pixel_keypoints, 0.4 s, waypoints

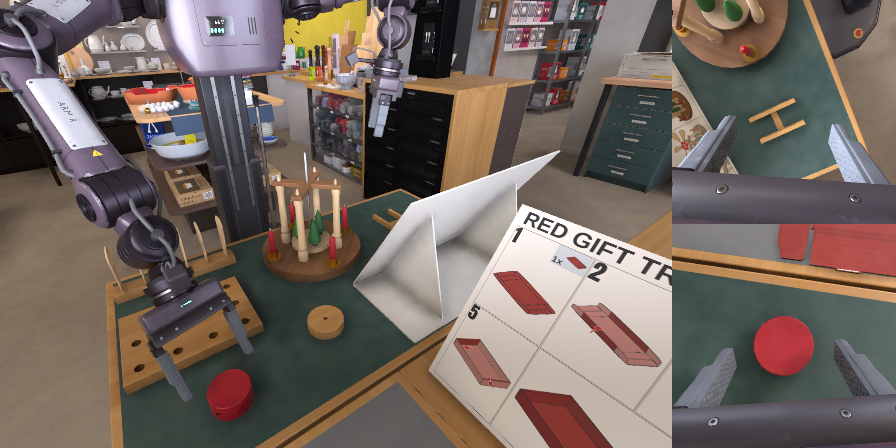R -176 212 480, 45 89 7, -67 39 -63, 90. L 100 -246 819, -14 86 49, -5 -50 86, 84. Base. Camera 483, -3 -86 -50

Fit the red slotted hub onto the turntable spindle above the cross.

R353639518 L548277500 B500500500
